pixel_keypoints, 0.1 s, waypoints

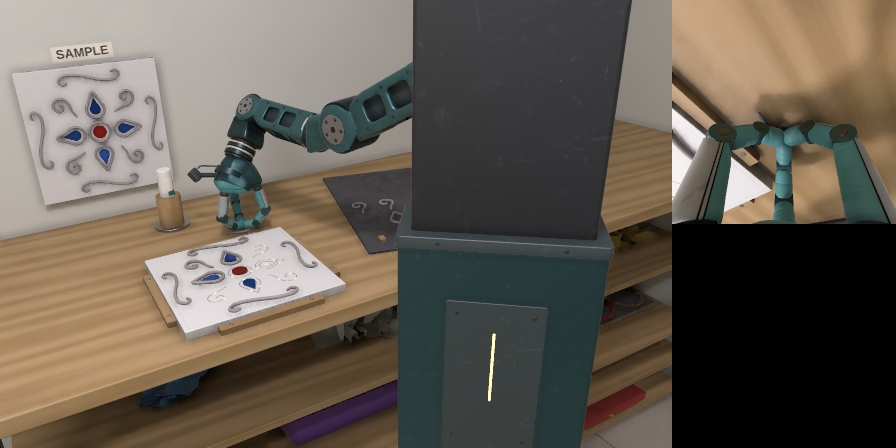R -197 9 1304, 4 91 41, 60 -35 72, 0, tips 0 -8 137, 7 4 137, -7 4 138. Base. Camera 538, -4 -91 -41

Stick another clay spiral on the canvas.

R399423508401506506409499509t500503498i495497497m505497497 B500500500
